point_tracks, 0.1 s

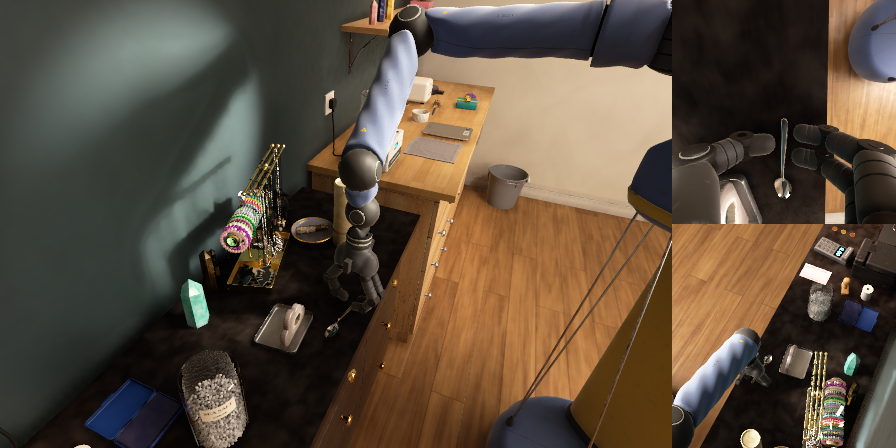R 38 200 990, -8 87 49, 84 32 -44, 19, tips 0 -22 158, 15 20 160, -15 20 160. Camera 1540, 3 -83 -56
0: (354.7, 262.9, 0.931)
1: (343.3, 298.2, 0.998)
2: (356.5, 304.6, 0.981)
3: (0.000, -0.022, 0.158)
4: (0.015, 0.020, 0.160)
5: (-0.015, 0.020, 0.160)

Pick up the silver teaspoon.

0: (352.1, 263.5, 0.934)
1: (343.7, 299.9, 1.000)
2: (357.3, 305.3, 0.982)
3: (0.000, -0.021, 0.158)
5: (-0.015, 0.021, 0.160)
